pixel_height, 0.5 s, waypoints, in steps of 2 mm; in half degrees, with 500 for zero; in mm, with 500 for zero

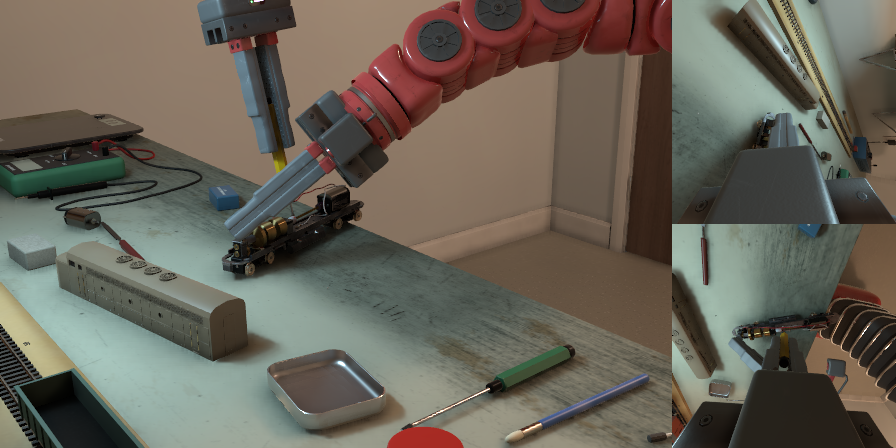R -64 183 800, 18 98 -11, 74 -6 66, 10. L -91 240 712, -78 57 -28, -61 -78 11, 0. Camera 1140, -1 32 95, 100 3 0

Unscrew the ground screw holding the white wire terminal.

R275139478500501500491 L241225449500500499500
